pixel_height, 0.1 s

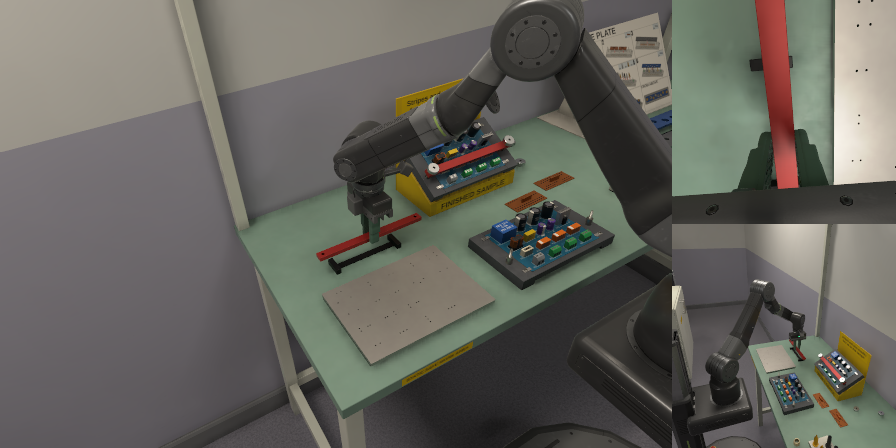R 27 641 784, 0 100 0, 47 0 -88, 19. Base. Camera 693, -5 61 79, 100 8 0

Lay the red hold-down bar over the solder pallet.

R389223080500500500481 B500500500
